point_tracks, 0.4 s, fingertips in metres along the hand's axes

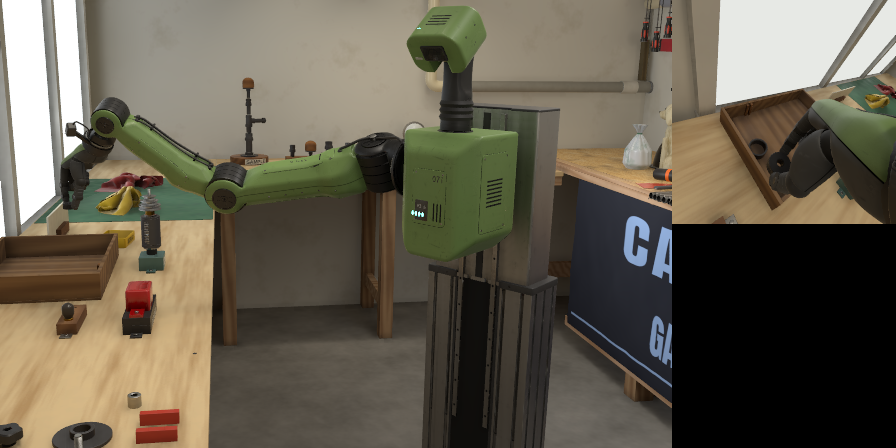R -580 -49 1641, -15 98 9, -68 -17 71, 14, tips 15 26 124, 16 66 125, 7 45 63, -10 43 56. Base. Camera 565, 1 -97 -22
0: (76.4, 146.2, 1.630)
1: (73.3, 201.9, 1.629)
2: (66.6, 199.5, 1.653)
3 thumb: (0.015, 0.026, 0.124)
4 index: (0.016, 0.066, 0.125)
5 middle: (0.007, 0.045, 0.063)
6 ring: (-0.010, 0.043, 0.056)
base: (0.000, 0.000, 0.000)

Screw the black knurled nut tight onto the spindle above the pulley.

0: (76.6, 146.2, 1.630)
1: (72.0, 201.3, 1.634)
2: (68.0, 200.0, 1.648)
3 thumb: (0.016, 0.037, 0.122)
4 index: (0.017, 0.055, 0.122)
base: (0.000, 0.000, -0.044)
